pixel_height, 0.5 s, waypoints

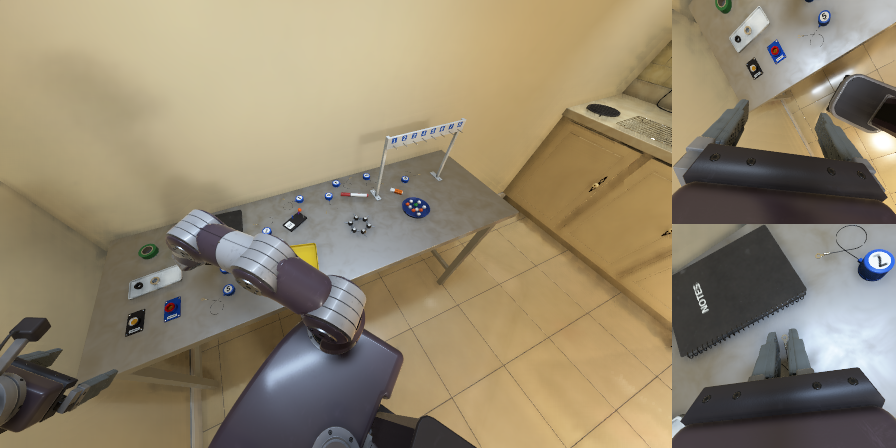R -439 756 485, 2 76 65, 100 1 -3, 16. L -463 478 48, -21 91 37, 90 32 -28, 94. Base. Head -58 51. Camera 775, 0 78 63, 100 0 0

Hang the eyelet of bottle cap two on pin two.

R224246021500500500484 L077368297
